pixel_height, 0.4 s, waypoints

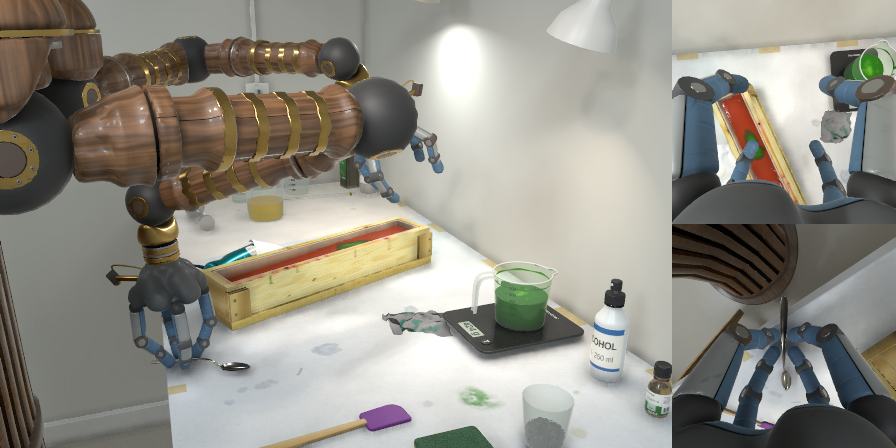R -290 552 963, 7 100 -3, 89 -5 46, 23, tips 0 -21 179, 22 0 179, 0 22 179, -21 0 179. L 142 313 1279, 49 87 12, 75 -35 -56, 133, tips 0 76 179, 76 0 179, 0 -77 179, -76 0 179. Camera 572, -1 31 95, 100 3 0

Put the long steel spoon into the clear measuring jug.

R180354019501499502477t500508500i492500500m500492500r507500500 L405174258500500500499t500500500i500500500m500500500r500500500
